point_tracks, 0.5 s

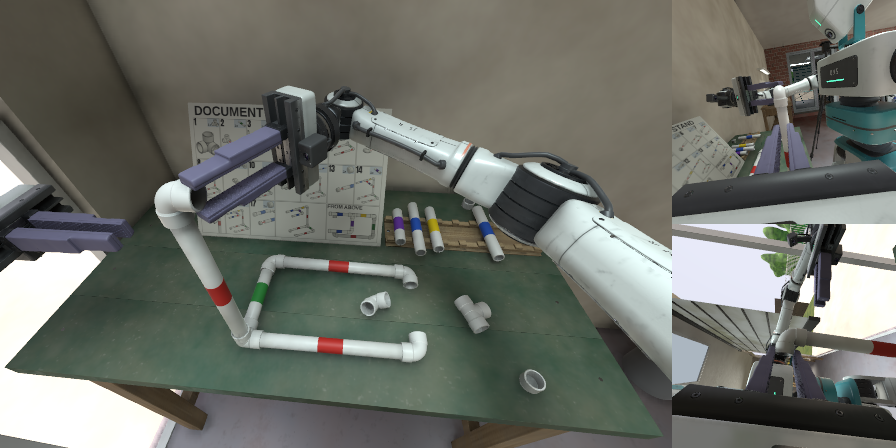R -137 -30 277, -57 56 -60, 0 73 69, 32. L -274 13 326, 100 5 -5, -7 70 -72, 12. Base. Head -10 44. Camera 537, 0 -72 -69
0: (282.6, 148.4, 0.349)
1: (194.4, 172.6, 0.259)
2: (211.5, 212.8, 0.295)
10: (19.8, 228.9, 0.331)
11: (102.8, 243.7, 0.314)
12: (120.3, 224.8, 0.337)
base: (0.000, 0.000, 0.000)
head: (-0.174, 0.767)

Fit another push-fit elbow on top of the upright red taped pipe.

0: (282.6, 148.2, 0.348)
1: (191.0, 165.7, 0.254)
2: (214.7, 218.9, 0.301)
10: (20.2, 228.7, 0.332)
11: (103.0, 243.5, 0.315)
12: (120.5, 224.7, 0.338)
